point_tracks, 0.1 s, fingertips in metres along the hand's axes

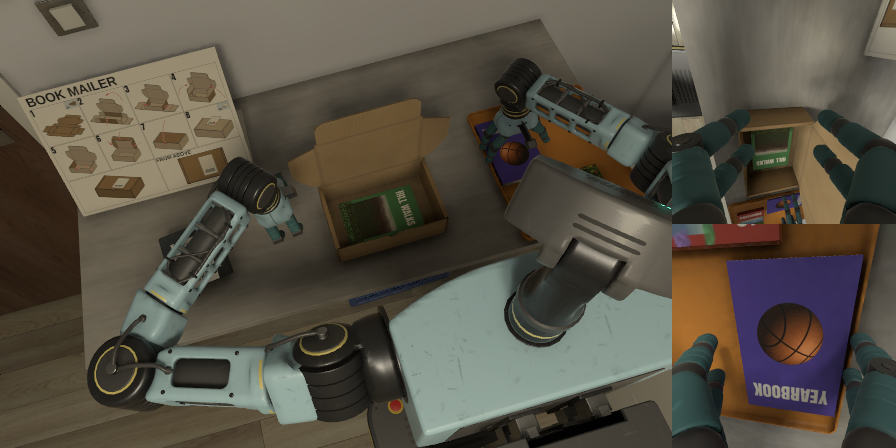R 405 -187 1231, 26 39 89, -93 34 12, 112, tips 19 -66 131, 19 66 131, -19 66 131, -19 -66 132. L -100 -23 1023, 15 16 98, -34 -92 20, 58, tips 19 37 131, 19 -37 131, -19 -36 131, -19 37 131. Base. Camera 1977, -9 -43 -90
0: (514.9, 110.9, 1.125)
1: (541.3, 130.5, 1.223)
2: (484.9, 151.2, 1.239)
3 thumb: (0.019, -0.066, 0.131)
4 index: (0.019, 0.066, 0.131)
5 middle: (-0.019, 0.066, 0.131)
6 ring: (-0.019, -0.066, 0.132)
10: (264.9, 198.1, 0.906)
11: (275.7, 192.3, 1.031)
12: (288.9, 230.1, 1.015)
13 thumb: (0.019, 0.037, 0.131)
14 index: (0.019, -0.037, 0.131)
15 middle: (-0.019, -0.036, 0.131)
16 ring: (-0.019, 0.037, 0.131)
base: (0.000, 0.000, 0.000)

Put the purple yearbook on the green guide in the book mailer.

0: (520.3, 109.9, 1.127)
1: (546.2, 129.5, 1.226)
2: (489.8, 150.1, 1.242)
3 thumb: (0.019, -0.065, 0.131)
4 index: (0.019, 0.065, 0.131)
10: (264.8, 198.1, 0.906)
11: (275.6, 192.3, 1.031)
12: (288.7, 230.2, 1.015)
14 index: (0.019, -0.037, 0.130)
15 middle: (-0.019, -0.037, 0.131)
